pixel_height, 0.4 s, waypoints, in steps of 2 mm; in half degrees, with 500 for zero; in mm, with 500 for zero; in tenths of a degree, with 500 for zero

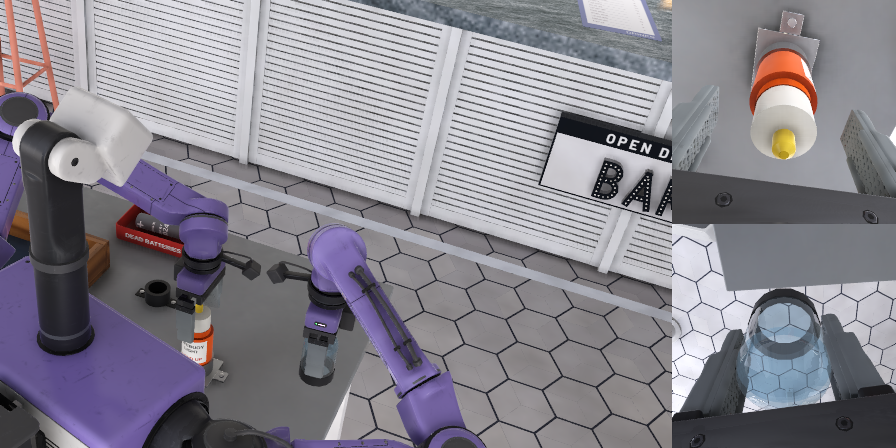R 95 915 937, 0 100 0, 21 0 98, 56. L -114 1004 1095, 0 100 0, -33 -1 -95, 94. Base. Camera 1955, 8 57 82, 99 -13 0

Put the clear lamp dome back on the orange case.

R318353520500500500490 L198291500 B500500500
